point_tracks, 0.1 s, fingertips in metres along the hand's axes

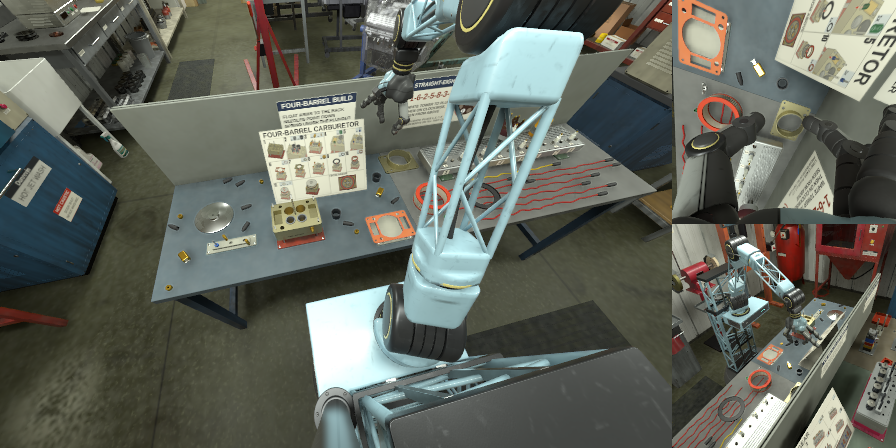R 195 -375 837, -2 52 85, -52 -74 44, 51, tips 0 -38 176, 30 125 157, 0 36 178, -30 122 159. Base. Camera 1614, 0 -55 -83
0: (395.8, 88.6, 0.735)
1: (393.7, 127.2, 0.822)
2: (381.8, 116.9, 0.853)
3 thumb: (0.000, -0.038, 0.176)
4 index: (0.030, 0.125, 0.157)
5 middle: (0.000, 0.036, 0.178)
6 ring: (-0.030, 0.122, 0.159)
base: (0.000, 0.000, 0.000)

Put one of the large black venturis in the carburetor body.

0: (394.6, 104.1, 0.783)
1: (391.9, 139.3, 0.869)
2: (382.5, 128.5, 0.902)
3 thumb: (0.000, -0.039, 0.176)
6 ring: (-0.030, 0.126, 0.156)
